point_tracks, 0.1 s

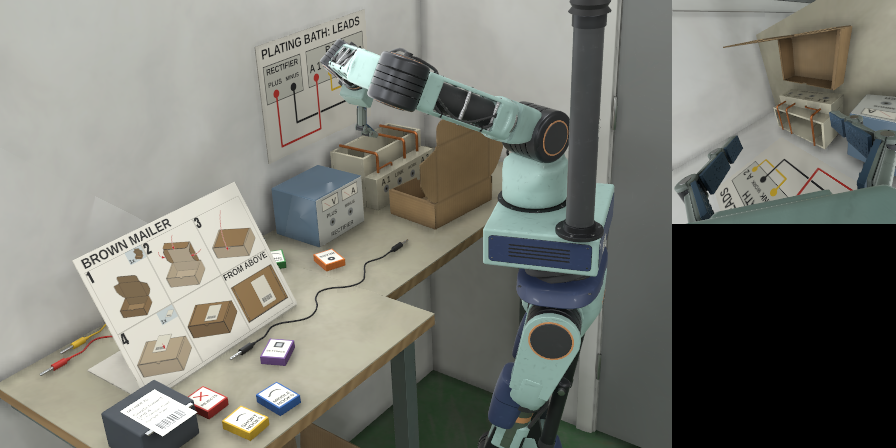R 114 -286 2136, 37 24 90, -31 94 -12, 138. Base. Camera 993, -8 -90 -43
0: (365.1, 86.7, 2.028)
1: (392.1, 75.3, 2.145)
2: (372.0, 135.6, 2.127)
base: (0.000, 0.000, 0.000)

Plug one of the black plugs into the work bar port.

0: (368.8, 88.7, 2.063)
1: (406.1, 82.9, 2.166)
2: (368.3, 135.0, 2.168)
